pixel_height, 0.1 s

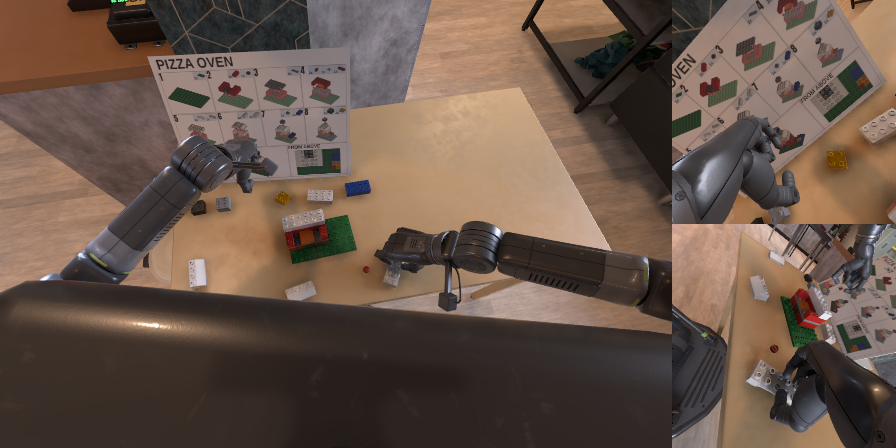R 138 677 190, 0 100 1, -93 0 37, 9, tips 18 28 107, 18 61 108, 7 44 74, -10 40 66, -22 39 60. L -196 600 383, 0 100 0, -5 0 -100, 22, tips 17 -21 107, 17 -72 108, 7 -44 74, -10 -40 66, -21 -39 60. Base. Head 5 66. Camera 693, 0 92 40, 100 0 0

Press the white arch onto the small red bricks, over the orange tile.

R394263016500500500495t500502500i500496500m500500500r500500499l500500500 L252175092500500500501t500500500i500500499m500500500r500500499l500500500 B500500500
